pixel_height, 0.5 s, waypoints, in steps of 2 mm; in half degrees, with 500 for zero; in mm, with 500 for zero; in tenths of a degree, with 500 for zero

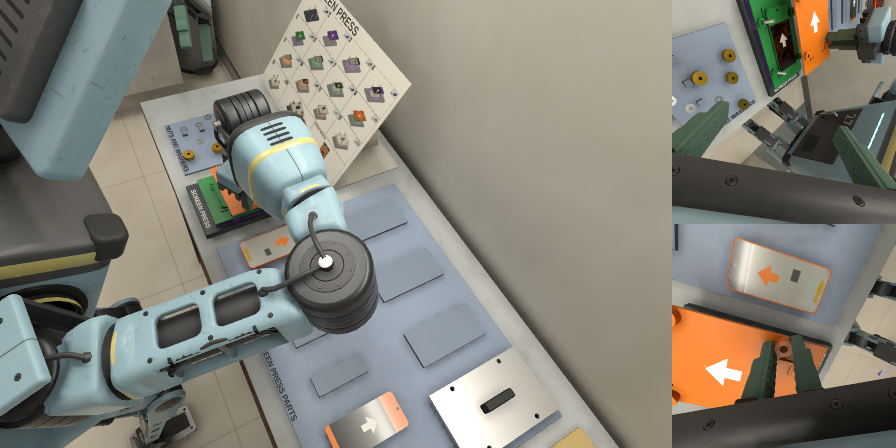R -90 669 484, 0 100 0, -53 0 -85, 18. L -226 561 777, 16 66 -73, -13 -72 -68, 110. Base. Camera 1631, 9 83 55, 99 -10 0

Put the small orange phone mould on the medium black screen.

R230191475501500500483 L196048535 B500500500
